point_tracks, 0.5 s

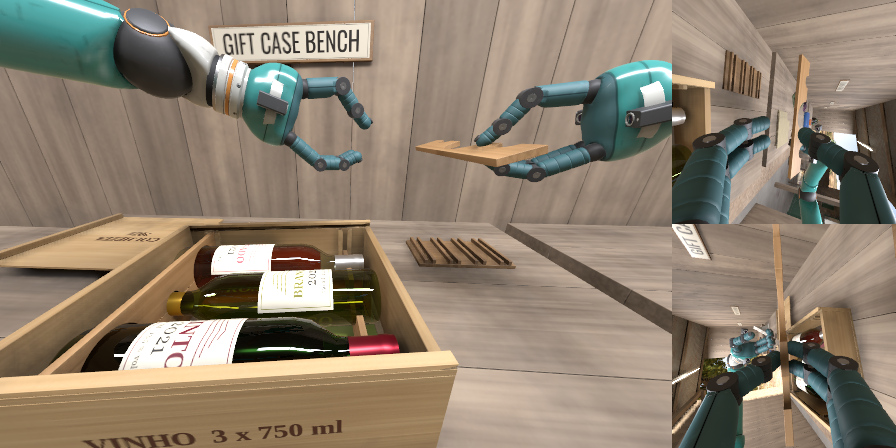R 193 -97 280, -87 13 48, 31 90 32, 2, tips 0 -10 145, 12 10 147, -12 10 146. L 27 -122 319, 90 21 38, 34 -89 -32, 30, tips 0 24 145, 12 -23 147, -12 -23 147. Base. Head 5 21. Camera 255, 0 -94 -35
0: (634.5, 110.3, 0.222)
1: (488.5, 136.5, 0.277)
2: (490.1, 154.6, 0.284)
3: (0.000, -0.010, 0.145)
4: (0.012, 0.010, 0.147)
5: (-0.012, 0.010, 0.146)
10: (268.3, 102.9, 0.273)
11: (360.3, 119.4, 0.311)
12: (347.5, 154.7, 0.327)
13: (0.000, 0.024, 0.145)
14: (0.012, -0.023, 0.147)
15: (-0.012, -0.023, 0.147)
base: (0.000, 0.000, 0.000)
head: (0.079, 0.358)

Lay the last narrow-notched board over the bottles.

0: (651.2, 108.5, 0.196)
1: (491.6, 104.1, 0.239)
2: (487.1, 124.6, 0.246)
3: (0.000, 0.007, 0.137)
4: (0.012, -0.003, 0.141)
5: (-0.012, -0.002, 0.141)
10: (310.4, 119.0, 0.304)
11: (391.5, 102.6, 0.326)
12: (388.3, 139.2, 0.344)
head: (0.081, 0.358)
